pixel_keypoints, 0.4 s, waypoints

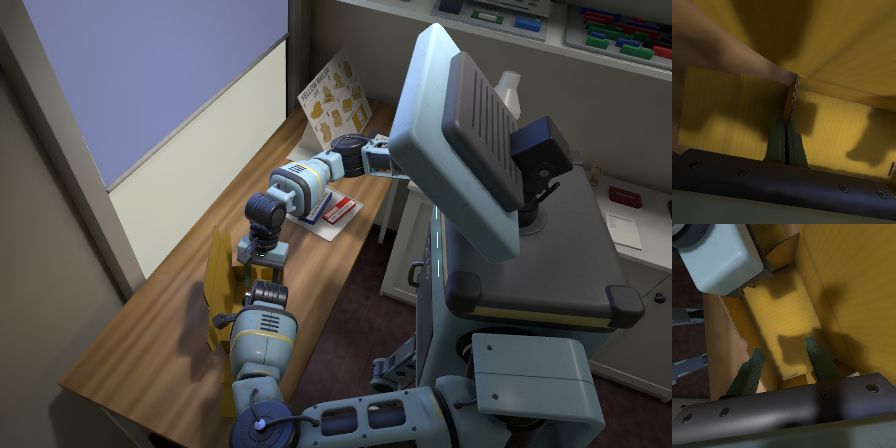R -186 148 1041, -14 84 52, -98 -19 3, 56. L -207 286 993, -33 64 69, -5 -75 66, 2. Base. Camera 987, 8 -67 -74

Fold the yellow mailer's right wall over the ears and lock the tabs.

R431482558435547548413525567 L422645506413676503412685508 B500500500
